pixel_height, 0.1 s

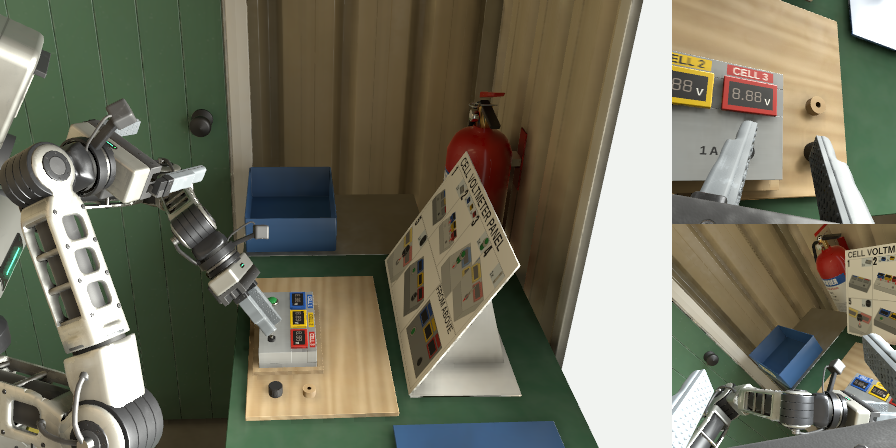R -222 416 915, 46 23 86, 80 32 -51, 110. L -96 783 1025, 62 72 -30, -11 -30 -95, 40. Camera 880, 1 50 87, 100 -2 0

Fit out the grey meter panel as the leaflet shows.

R162149464 L270325102484468527500
